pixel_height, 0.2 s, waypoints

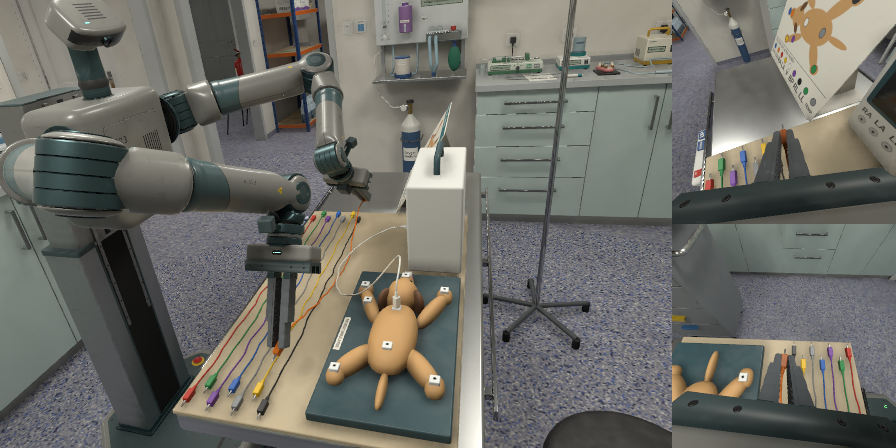R -153 518 608, -13 83 -54, -93 8 35, 11. L 34 548 1275, 33 71 62, 88 0 -47, 11. Base. Camera 641, -4 44 89, 99 10 0

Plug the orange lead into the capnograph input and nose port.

R276308182516508488489 L362188126500520500489 B500500500
